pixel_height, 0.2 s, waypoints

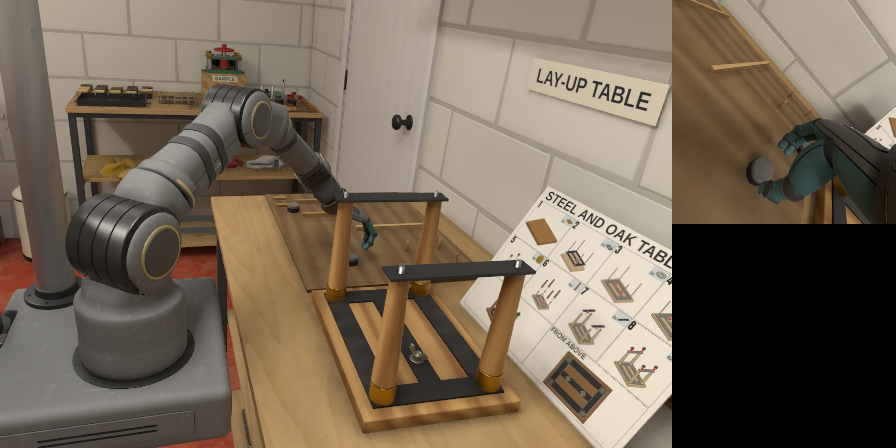R 84 514 1060, 3 100 1, 96 -3 28, 47, tips 13 10 104, 20 70 105, 6 69 105. Base. Camera 571, 4 40 92, 100 -9 0

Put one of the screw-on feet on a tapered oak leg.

R351250041500500500501t500500500i500500500m500500500 B500500500
